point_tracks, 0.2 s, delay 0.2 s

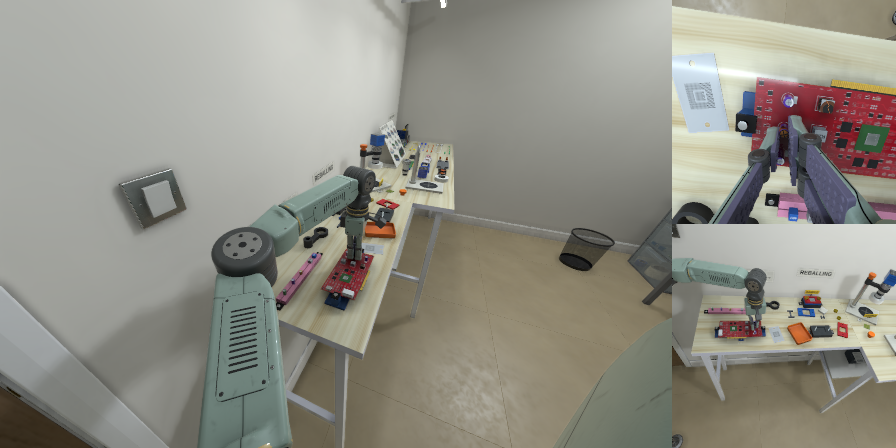R 62 93 752, 0 86 52, -27 50 -82, 9. Base. Camera 521, 0 -86 -52
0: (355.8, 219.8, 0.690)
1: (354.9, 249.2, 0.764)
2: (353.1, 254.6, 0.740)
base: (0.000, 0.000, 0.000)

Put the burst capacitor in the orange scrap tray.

0: (356.0, 213.4, 0.678)
1: (354.9, 244.6, 0.749)
2: (353.6, 248.3, 0.732)
